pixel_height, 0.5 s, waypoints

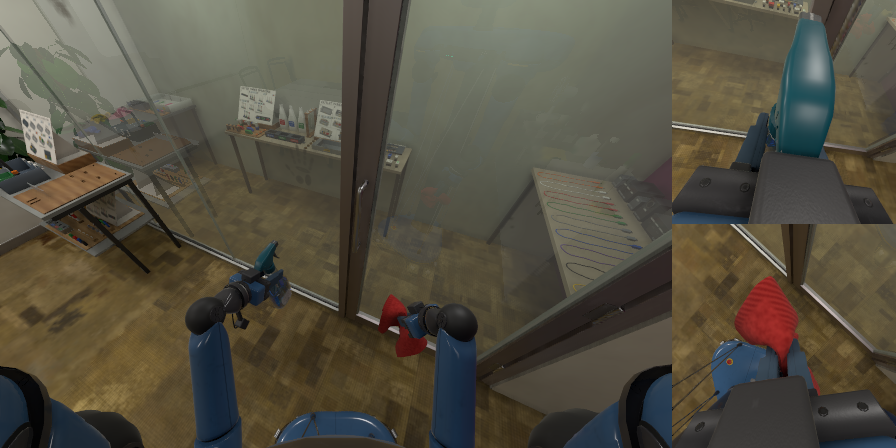R 208 682 276, -21 90 39, 88 0 47, 13. L -191 579 377, 38 48 79, 90 0 -43, 38. Base. Camera 936, 0 71 71, 100 0 0

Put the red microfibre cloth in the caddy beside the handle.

R404319254500500500491 L272271358500501500490 B512642536
